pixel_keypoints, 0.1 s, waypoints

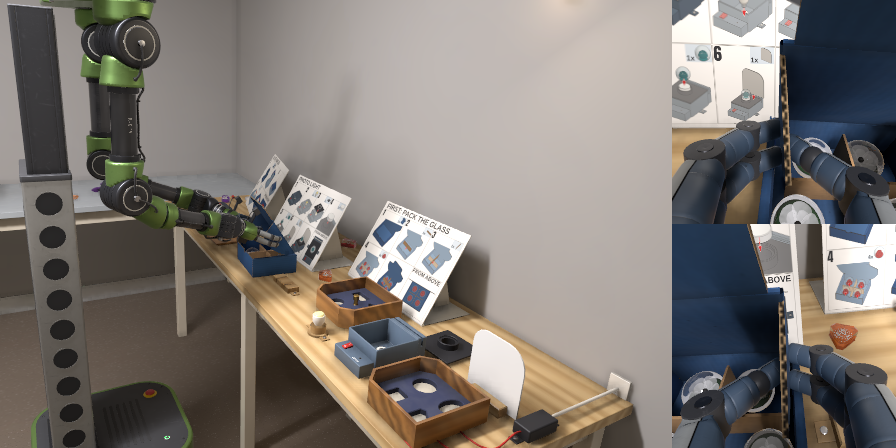R -210 56 1795, 79 31 53, 46 26 -85, 0, tips 0 -5 143, 12 9 146, -12 8 145. L -291 14 1933, 80 32 50, 41 31 -86, 0, tips 0 6 143, 12 -9 147, -12 -6 144. Base. Camera 714, 6 -95 -29

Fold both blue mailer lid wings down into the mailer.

R404526502435527500438530500t500523485i500468480m500482492 L389507505422512499419508504t500474483i500529483m500517492 B500500500
